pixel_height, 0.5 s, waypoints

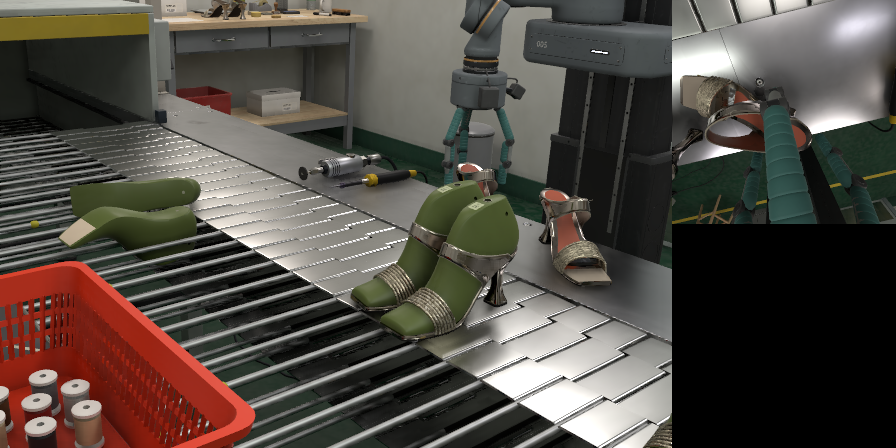R 268 407 1426, 0 100 0, -92 0 38, 103. Camera 485, 1 34 94, 100 -3 0

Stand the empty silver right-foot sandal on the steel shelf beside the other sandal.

R474126173500500500525
